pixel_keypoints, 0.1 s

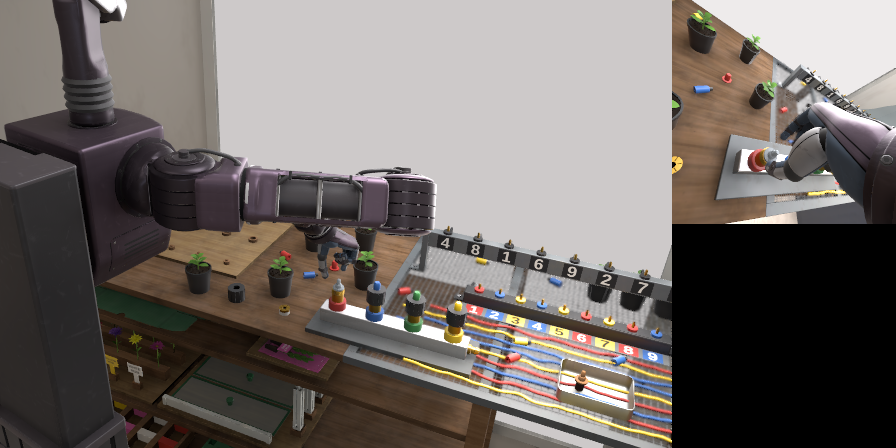R -2 93 1230, -5 89 45, 75 -27 60, 22, tips 13 15 104, 12 63 105, 5 36 62, -9 34 55, -19 33 48. Base. Camera 773, 5 -89 -45

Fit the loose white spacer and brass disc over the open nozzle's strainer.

R481486512471568511487559511t500500500i500500500m500500500r500500500l501500500 B500500500
